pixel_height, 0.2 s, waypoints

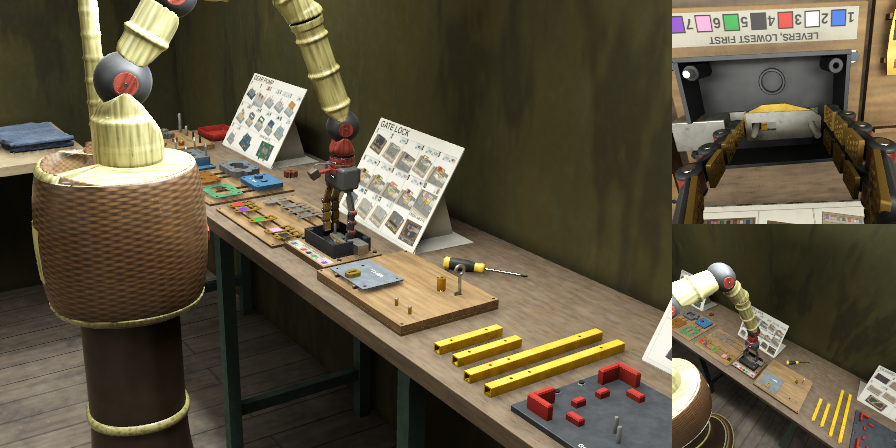R 5 752 2108, -3 100 5, -50 -5 86, 85. Base. Camera 801, 0 33 94, 100 1 0

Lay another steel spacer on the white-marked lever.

R340229049500500500509 B500500500
